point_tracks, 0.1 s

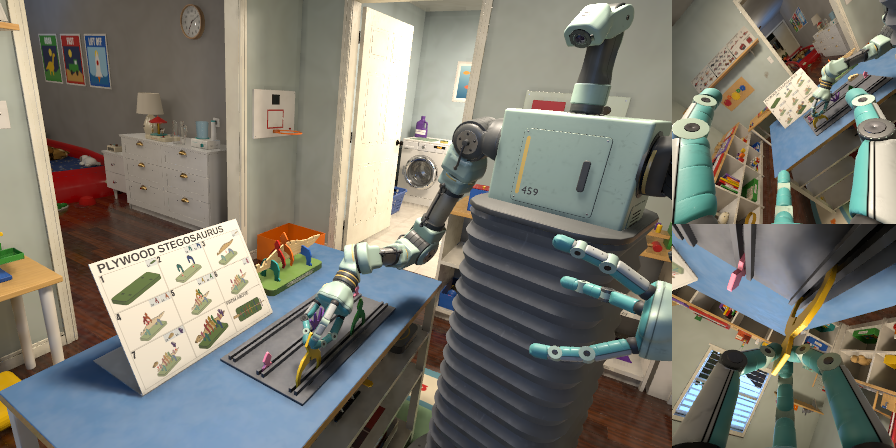R -54 263 891, -47 74 -49, 85 23 -47, 2, tips 0 -11 146, 5 6 145, -6 6 144. L 299 92 531, -76 -20 62, 64 -4 77, 142, tips 0 82 147, 71 -41 147, -71 -41 147. Base. Camera 652, 7 -94 -32
0: (336.0, 296.1, 0.949)
1: (307.1, 338.5, 0.896)
2: (315.1, 342.1, 0.885)
3: (0.000, -0.011, 0.146)
4: (0.005, 0.006, 0.145)
5: (-0.006, 0.006, 0.144)
10: (673.7, 323.8, 0.456)
11: (569.3, 282.4, 0.593)
12: (544.0, 304.2, 0.468)
13: (0.000, 0.082, 0.147)
14: (0.071, -0.041, 0.147)
15: (-0.071, -0.041, 0.147)
base: (0.000, 0.000, 0.000)

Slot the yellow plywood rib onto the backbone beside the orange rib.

0: (336.5, 289.8, 0.944)
1: (304.2, 330.7, 0.896)
2: (318.6, 337.0, 0.877)
3: (0.000, 0.013, 0.132)
4: (-0.019, -0.011, 0.124)
5: (0.016, -0.010, 0.125)
10: (673.7, 323.6, 0.456)
11: (569.3, 282.4, 0.593)
12: (544.0, 303.9, 0.469)
